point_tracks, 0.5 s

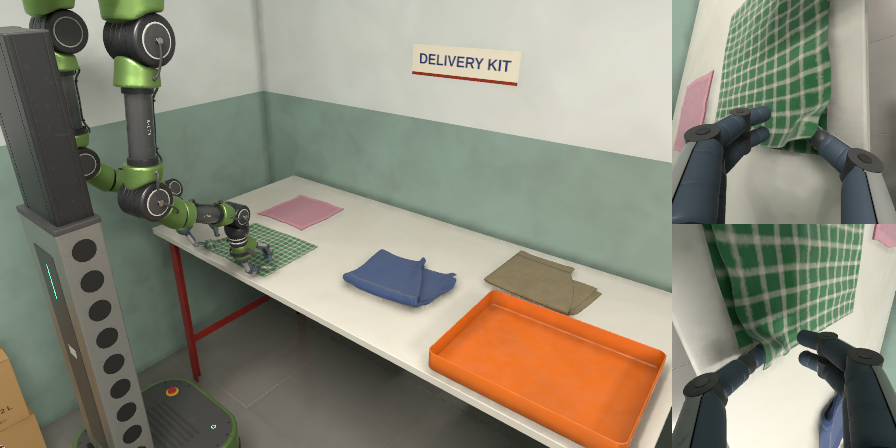R -245 131 1753, 46 44 77, 48 -85 21, 26, tips 0 -22 145, 12 21 147, -12 22 146. L -460 54 1923, 79 52 31, -47 85 -21, 26, tips 0 22 146, 12 -21 147, -12 -21 147. Base. Camera 1704, -2 -90 -43
0: (241.6, 247.1, 1.661)
1: (259.3, 267.4, 1.748)
2: (266.2, 255.6, 1.758)
3: (0.000, -0.022, 0.145)
4: (0.012, 0.021, 0.147)
5: (-0.012, 0.022, 0.146)
10: (182.8, 220.8, 1.886)
11: (208.1, 243.0, 1.919)
12: (214.7, 232.3, 1.928)
13: (0.000, 0.022, 0.146)
14: (0.012, -0.021, 0.147)
15: (-0.012, -0.021, 0.147)
base: (0.000, 0.000, 0.000)

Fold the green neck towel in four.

0: (235.1, 250.2, 1.643)
1: (253.3, 270.6, 1.730)
2: (260.3, 258.6, 1.740)
3: (0.000, -0.023, 0.145)
10: (176.6, 223.0, 1.868)
11: (202.2, 245.3, 1.901)
12: (208.9, 234.5, 1.911)
14: (0.012, -0.021, 0.146)
15: (-0.012, -0.022, 0.146)
